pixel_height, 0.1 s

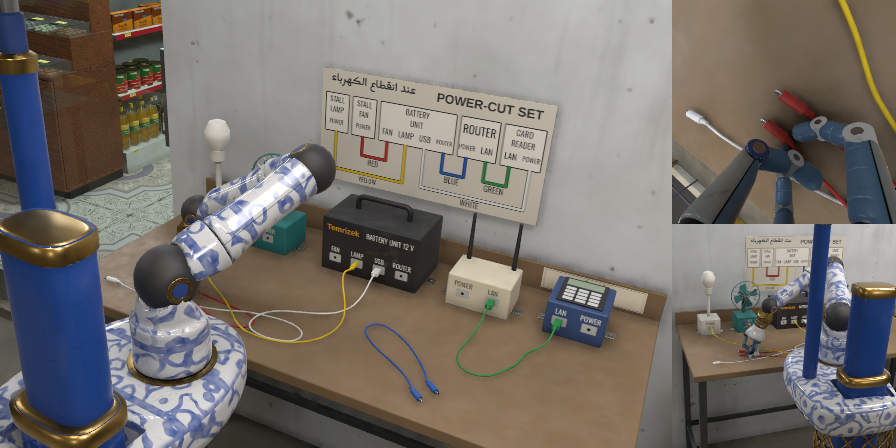R -352 887 1467, -33 91 26, 73 41 -55, 28, tips 0 28 100, 17 10 133, -17 10 133. Base. Camera 894, 2 43 90, 100 -4 0

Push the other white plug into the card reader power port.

R171285006500500500499t500500502i500500500m500500500
